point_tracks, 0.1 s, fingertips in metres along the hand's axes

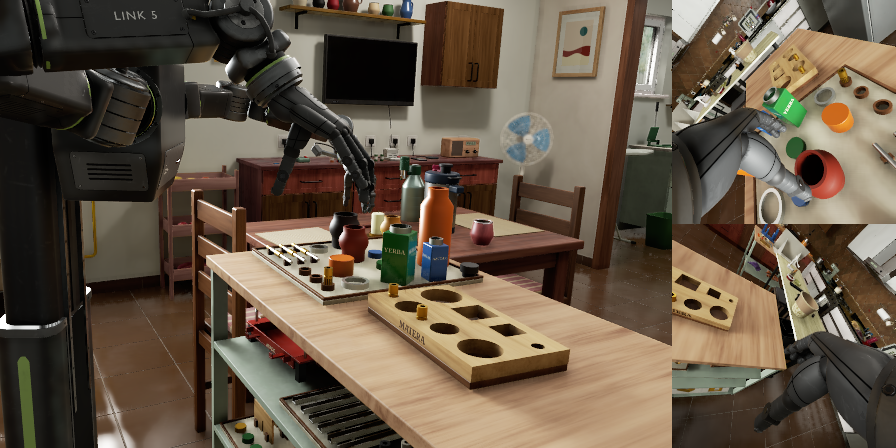R -17 -39 675, -4 98 22, 100 6 -7, 81, tips 13 -10 103, 18 89 104, 3 90 105, -11 90 102, -24 88 86. L 51 -48 1479, -3 98 21, -57 -19 80, 76, tips 13 5 105, 20 -83 106, 5 -83 105, -8 -34 55, -18 -33 49. Base. Camera 426, 4 -98 -21
0: (323.7, 81.0, 0.649)
1: (276.4, 186.2, 0.679)
2: (363.6, 191.0, 0.671)
3 thumb: (0.013, -0.010, 0.103)
4 index: (0.018, 0.089, 0.104)
5 middle: (0.003, 0.090, 0.105)
6 ring: (-0.011, 0.090, 0.102)
7 little: (-0.024, 0.088, 0.086)
10: (357.2, 156.3, 1.454)
11: (344.1, 201.0, 1.518)
12: (366.9, 207.3, 1.441)
13 thumb: (0.013, 0.005, 0.105)
14 index: (0.020, -0.083, 0.106)
15 middle: (0.005, -0.083, 0.105)
16 ring: (-0.008, -0.034, 0.055)
17 little: (-0.018, -0.033, 0.049)
base: (0.000, 0.000, 0.000)

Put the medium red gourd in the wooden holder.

0: (324.0, 81.2, 0.649)
1: (276.7, 186.4, 0.679)
2: (363.9, 191.2, 0.671)
10: (356.1, 162.7, 1.465)
11: (343.0, 206.7, 1.529)
12: (365.9, 213.4, 1.453)
14 index: (0.020, -0.084, 0.105)
15 middle: (0.005, -0.083, 0.106)
17 little: (-0.018, -0.034, 0.049)
